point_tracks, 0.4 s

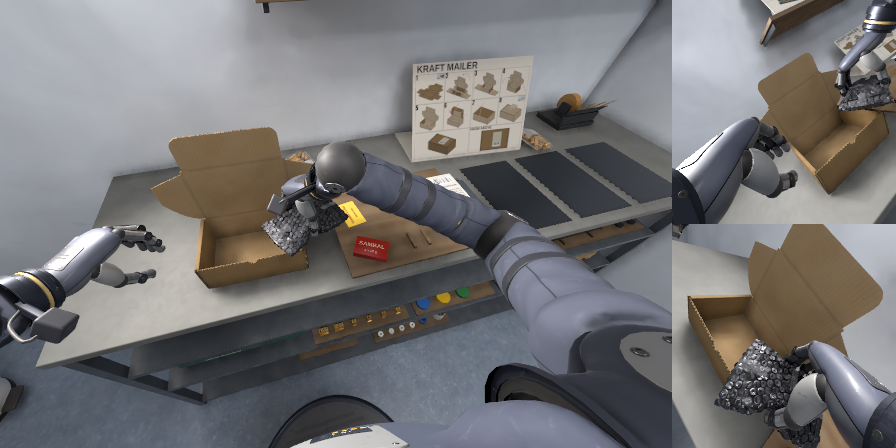R -75 -9 576, 0 65 76, -66 -58 48, 66, tips 15 3 124, 21 84 126, 4 85 125, -13 80 122, -27 82 109. L -323 63 462, 20 27 94, -6 96 -26, 29, tips 15 -24 124, 21 -68 126, 4 -69 125, -12 -70 122, -28 -72 109. Base. Head -16 50. Camera 1396, 0 -64 -77
0: (294.6, 175.9, 0.484)
1: (313.0, 230.6, 0.555)
2: (289.4, 208.1, 0.596)
3: (0.015, 0.003, 0.124)
4: (0.021, 0.084, 0.126)
5: (0.004, 0.085, 0.125)
6: (-0.013, 0.080, 0.122)
7: (-0.027, 0.082, 0.109)
10: (72.4, 246.4, 0.349)
11: (147.1, 273.2, 0.455)
12: (154.0, 245.2, 0.468)
13: (0.015, -0.024, 0.124)
14: (0.021, -0.068, 0.126)
15: (0.004, -0.069, 0.125)
16: (-0.012, -0.070, 0.122)
17: (-0.028, -0.072, 0.109)
base: (0.000, 0.000, 0.000)
head: (-0.273, 0.875)

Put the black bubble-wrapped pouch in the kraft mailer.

0: (248.9, 179.8, 0.480)
1: (267.5, 236.4, 0.548)
2: (258.2, 209.9, 0.596)
3: (0.015, 0.006, 0.124)
5: (0.004, 0.086, 0.125)
6: (-0.013, 0.079, 0.122)
7: (-0.027, 0.081, 0.109)
10: (72.2, 246.5, 0.349)
11: (147.1, 273.2, 0.455)
12: (153.9, 245.3, 0.468)
14: (0.021, -0.068, 0.125)
17: (-0.028, -0.073, 0.110)
head: (-0.271, 0.875)
